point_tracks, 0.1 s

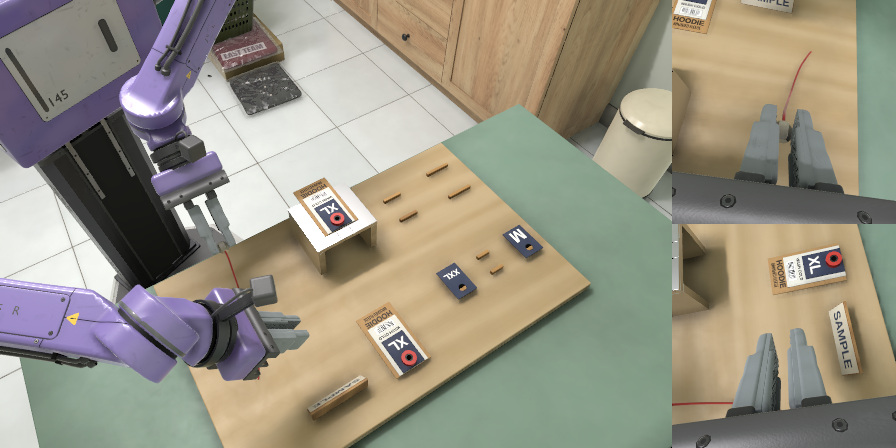R -57 139 640, 59 17 79, 52 68 -53, 13. L -168 26 727, 40 90 17, -86 43 -26, 15. Camera 1568, -5 -59 -80
0: (218.5, 331.9, 0.545)
1: (284.8, 321.3, 0.648)
2: (296.9, 341.7, 0.631)
10: (182.2, 165.0, 0.706)
11: (208.5, 246.0, 0.723)
12: (230.4, 235.5, 0.732)

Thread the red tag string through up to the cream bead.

0: (218.7, 331.8, 0.545)
1: (285.0, 321.3, 0.648)
2: (297.1, 341.6, 0.631)
10: (173.7, 148.3, 0.657)
11: (203.5, 234.1, 0.682)
12: (222.4, 225.3, 0.689)
